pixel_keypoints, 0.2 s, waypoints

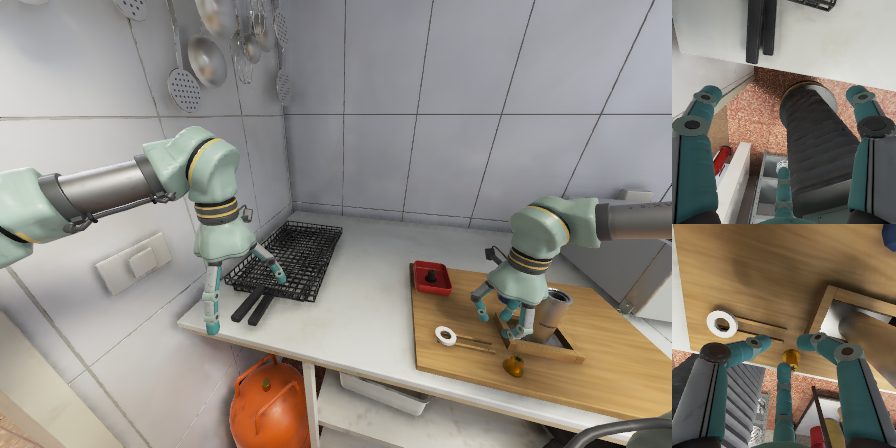R 355 211 489, -1 89 45, 87 23 -44, 35, tips 0 -26 146, 22 13 146, -22 13 147. L -186 124 424, 0 90 44, 90 -19 39, 142, tips 0 82 147, 71 -41 147, -71 -41 147. Base. Camera 500, 0 -90 -44

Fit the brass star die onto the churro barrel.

R705602405662660420700681408t500500500i500500500m500500500 L388513500444578500352617501 B500500500
